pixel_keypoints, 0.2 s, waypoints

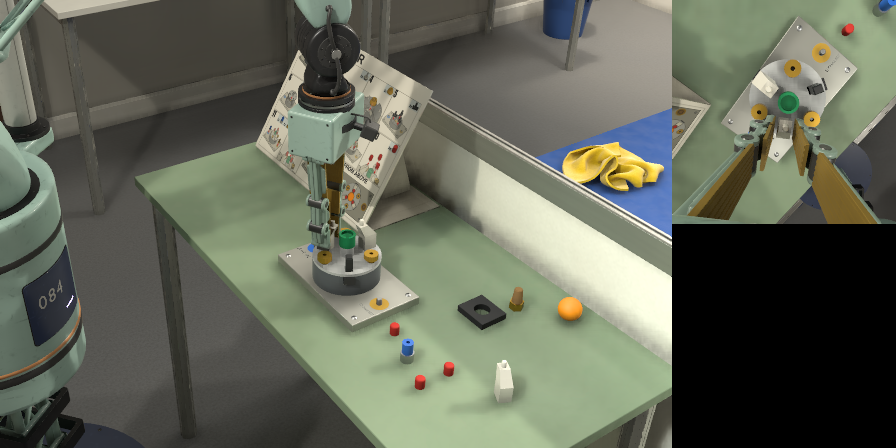R -17 8 1502, -1 84 55, -44 49 -76, 28. Base. Camera 1693, 1 -84 -55

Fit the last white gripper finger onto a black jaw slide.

R490411498 B500500500
